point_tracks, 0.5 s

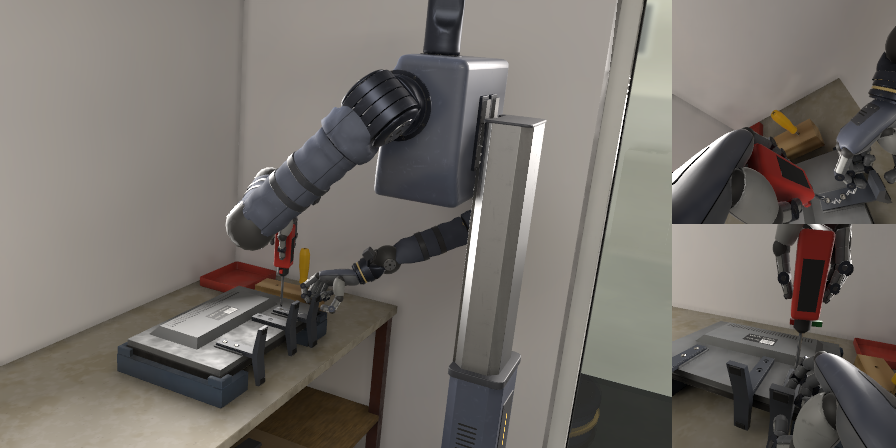R -55 210 1769, -48 85 -20, -85 -39 36, 16, tips 17 25 106, 17 69 108, 6 44 74, -10 40 66, -22 39 60. L -126 68 1773, -7 96 28, -22 26 -94, 36, tips 15 -22 124, 21 -72 125, 4 -73 125, -12 -70 122, -28 -69 109. Base. Camera 794, 7 -96 -27
0: (335.9, 265.6, 1.793)
1: (318.9, 310.3, 1.763)
2: (306.9, 304.1, 1.776)
3: (0.017, 0.025, 0.106)
4: (0.017, 0.069, 0.108)
5: (0.006, 0.044, 0.074)
6: (-0.010, 0.040, 0.066)
7: (-0.022, 0.039, 0.060)
10: (287.0, 203.9, 1.740)
11: (281.4, 253.5, 1.747)
12: (287.9, 247.0, 1.800)
13: (0.015, -0.022, 0.124)
14: (0.021, -0.072, 0.125)
15: (0.004, -0.073, 0.125)
16: (-0.012, -0.070, 0.122)
17: (-0.028, -0.069, 0.109)
base: (0.000, 0.000, 0.000)

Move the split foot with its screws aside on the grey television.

0: (335.9, 265.5, 1.793)
1: (317.5, 309.6, 1.764)
2: (308.3, 304.8, 1.774)
3: (0.018, 0.030, 0.106)
4: (0.018, 0.060, 0.108)
7: (-0.021, 0.039, 0.060)
10: (287.2, 203.6, 1.739)
11: (282.4, 252.4, 1.753)
12: (287.1, 247.6, 1.792)
13: (0.015, -0.050, 0.116)
14: (0.020, -0.055, 0.121)
15: (0.005, -0.064, 0.123)
16: (-0.012, -0.066, 0.121)
base: (0.000, 0.000, 0.001)
